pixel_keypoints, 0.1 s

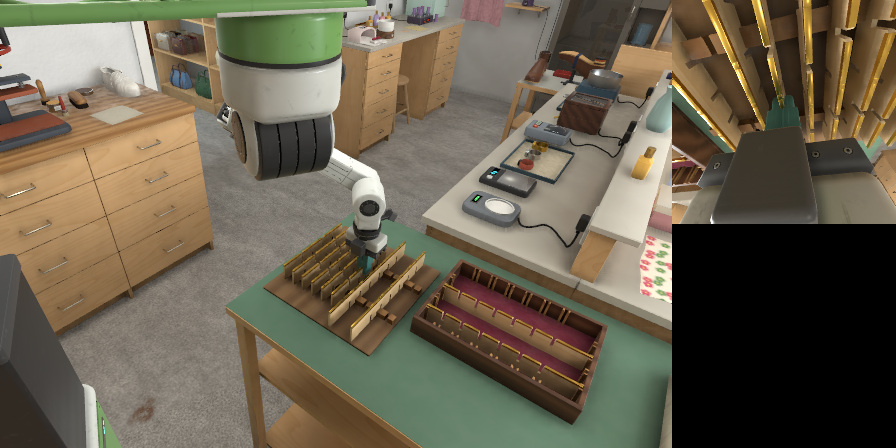R 76 115 1120, 0 77 64, -79 -39 47, 4. Base. Camera 1616, 4 -81 -59

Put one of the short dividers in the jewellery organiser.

R530500487530554489526550486 B500500500
